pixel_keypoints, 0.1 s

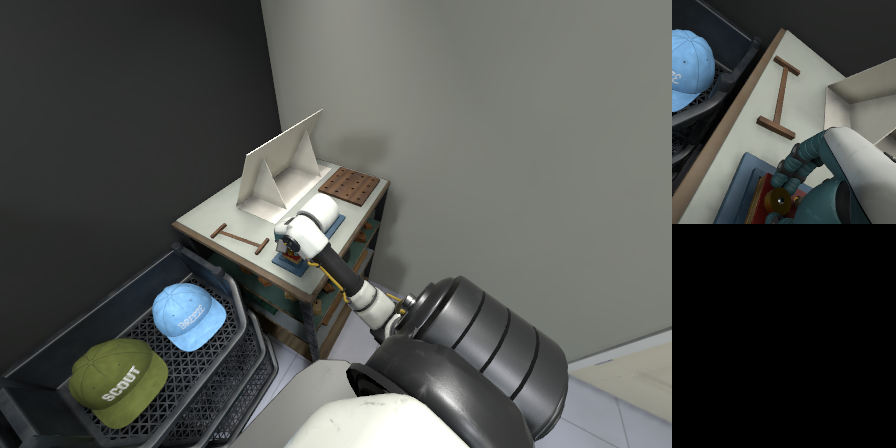R -133 77 671, -1 69 72, -81 -43 40, 21, tips 13 28 124, 23 64 125, 6 65 125, -10 43 56, -22 42 51. Base. Head -46 45. Camera 603, 1 -70 -72

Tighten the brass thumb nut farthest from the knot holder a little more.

R449495502463540507448534495t500499500i500502500m500502500r500500500l500500500 B500500500
